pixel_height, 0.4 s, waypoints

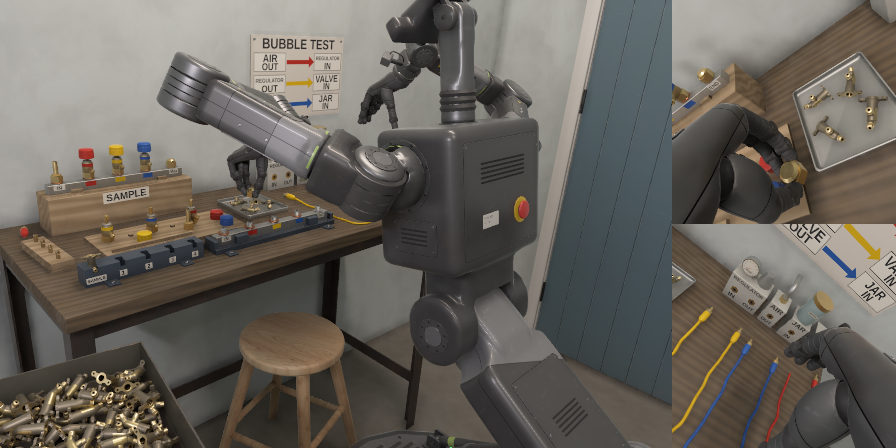R 125 244 1441, 0 100 0, -69 0 73, 96, tips 15 -12 123, 21 106 124, 4 106 125, -13 107 122, -28 104 102. L -182 395 1271, 0 100 0, 78 0 -63, 14, tips 15 -31 124, 23 -63 125, 6 -58 125, -10 -43 56, -22 -42 51. Base. Camera 479, 2 35 94, 100 -6 0

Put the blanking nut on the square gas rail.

R377122234500500500500 L288190084500456500486t501487496i499507498m500505498r500500500l501500500 B500500500
